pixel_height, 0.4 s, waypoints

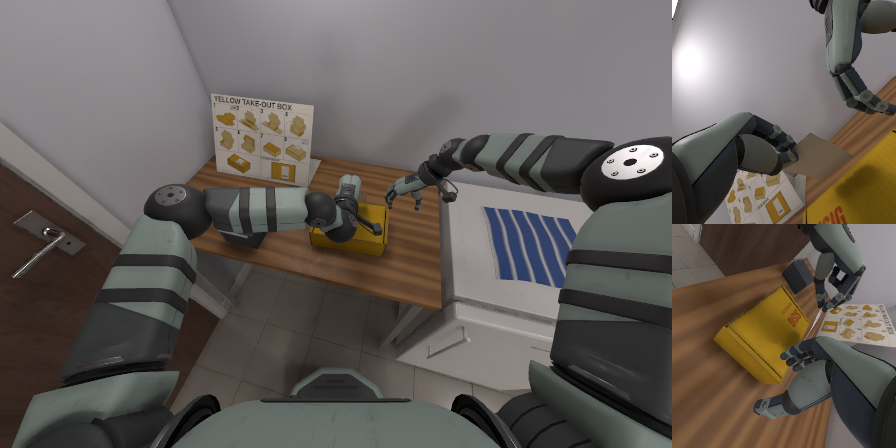R 199 488 451, 14 99 2, -96 13 26, 63, tips 13 1 105, 18 77 105, 3 78 105, -11 77 102. L 49 444 468, 8 77 64, -14 64 -75, 0, tips 13 -35 104, 20 -42 105, 6 -44 104, -9 -36 47. Base. Head 0 52. Camera 635, 0 79 62, 100 0 0

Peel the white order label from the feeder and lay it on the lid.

R402205148500500500501t500500500i500501500m500500500r500500500 L350198170501505503500t502487495i498507497m499505497r500500501 B500500500 E500499
